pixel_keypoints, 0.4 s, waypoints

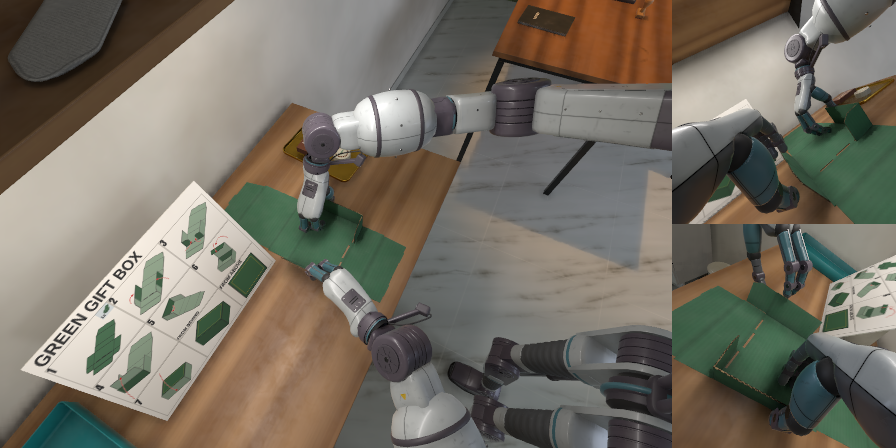R -38 -24 946, 15 31 94, -47 86 -21, 41, tips 21 19 153, 30 78 151, 6 84 151. L -16 145 799, -35 9 93, 61 78 15, 60, tips 21 -18 153, 30 -98 154, 6 -98 154. Base. Camera 830, -3 -50 -87

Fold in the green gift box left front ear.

R478468517492474516480506516t500504500i500511503m499508503 L534593543512596534493564511t500501500m500500500 B500500500
